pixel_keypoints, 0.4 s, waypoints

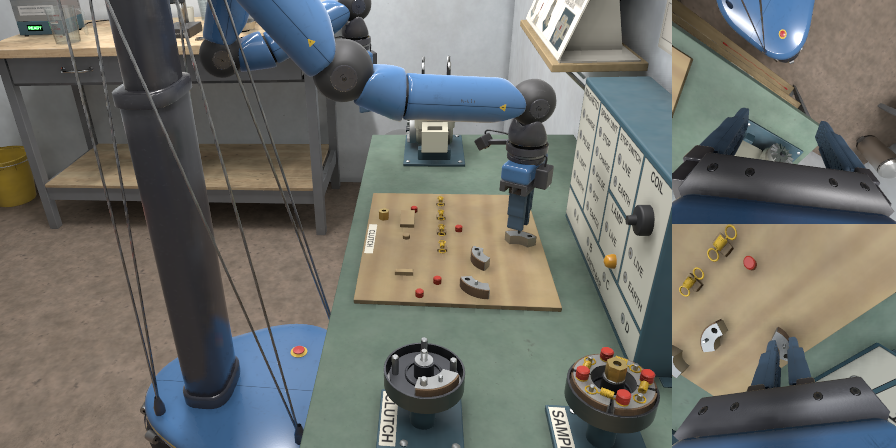R 336 -7 1095, 5 87 49, 60 -41 69, 16. L 54 -299 1444, 5 87 49, -30 -45 84, 94. Base. Camera 593, -5 -87 -48

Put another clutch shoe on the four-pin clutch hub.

R686414506 L519241500 B500500500
